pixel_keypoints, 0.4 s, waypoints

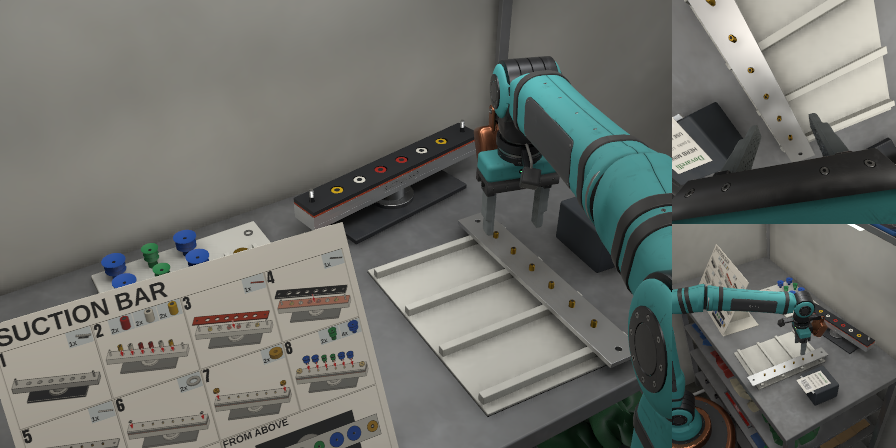R 269 -4 1260, 4 81 59, -98 15 -14, 68. Base. Camera 849, -4 -81 -59

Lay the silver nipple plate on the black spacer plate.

R713448482728534490681561476 B500500500
